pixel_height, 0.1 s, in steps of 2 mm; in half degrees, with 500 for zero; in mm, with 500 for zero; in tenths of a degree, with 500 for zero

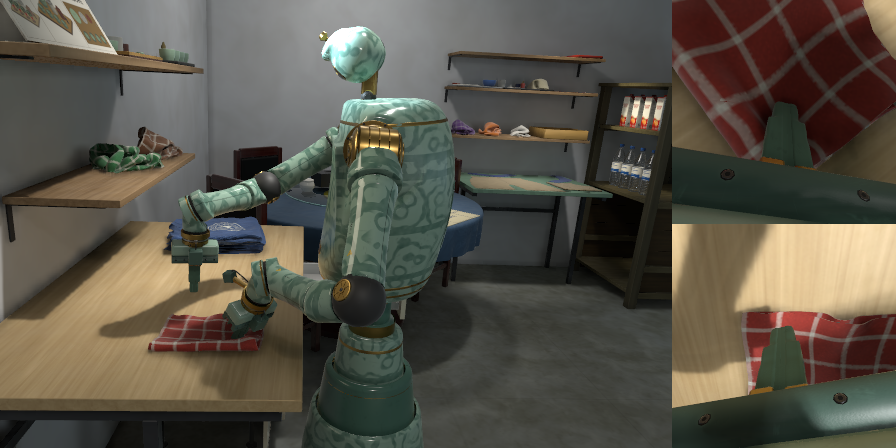R -338 511 1217, -6 100 4, 95 5 30, 0. L -203 579 1094, -37 86 35, 68 0 73, 0. Base. Camera 1397, 1 26 97, 100 -5 0

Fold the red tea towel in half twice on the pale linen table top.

R200281451496515496500 L237336408500500500500 B500500500
